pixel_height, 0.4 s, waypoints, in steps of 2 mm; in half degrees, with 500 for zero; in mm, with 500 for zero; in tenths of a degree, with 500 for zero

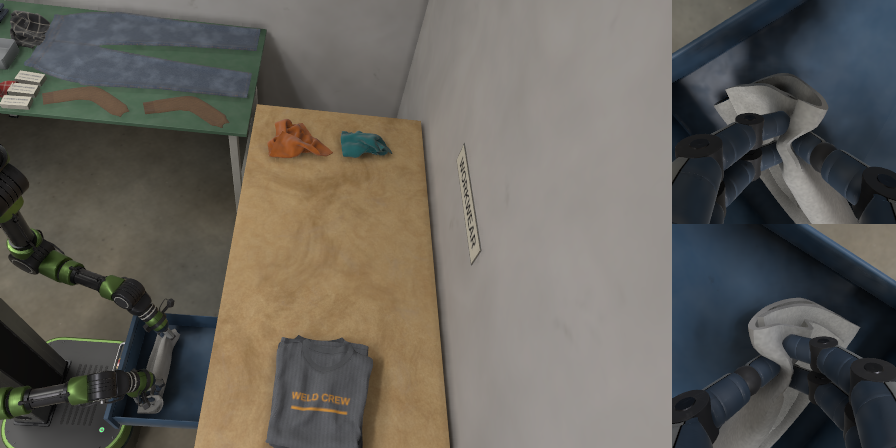R -422 1681 452, 14 99 0, -83 11 -55, 0, tips 0 -10 145, 12 7 147, -12 5 147. L -417 1680 656, 14 99 0, 80 -11 -60, 0, tips 0 12 145, 12 -4 146, -12 -4 146. Base. Camera 2432, 8 82 57, 99 -10 0

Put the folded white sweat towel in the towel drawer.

R167397359500500498500t500528483i500478488m500477488 L180337359500499497500t500472484i500521488m500522487 B500500500
